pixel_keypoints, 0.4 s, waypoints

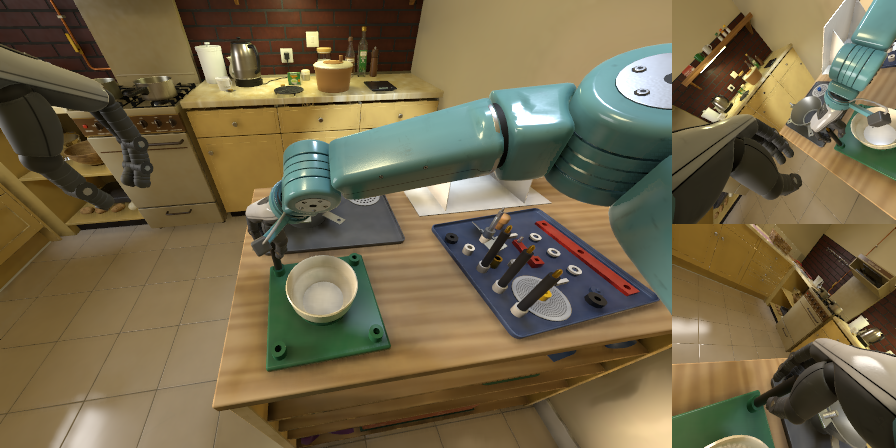R -122 45 458, -3 72 69, -74 -48 47, 22, tips 16 27 124, 25 64 125, 7 65 125. L -229 -41 249, 0 74 67, -17 66 -73, 25, tips 15 -27 124, 23 -66 126, 6 -67 125. Base. Camera 1300, 0 -74 -67

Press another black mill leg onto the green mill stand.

R420439453442530458426510466t500501501i499501500m500500500 L178226500261461493301424506t500500500i500500500m500500500 B500500500
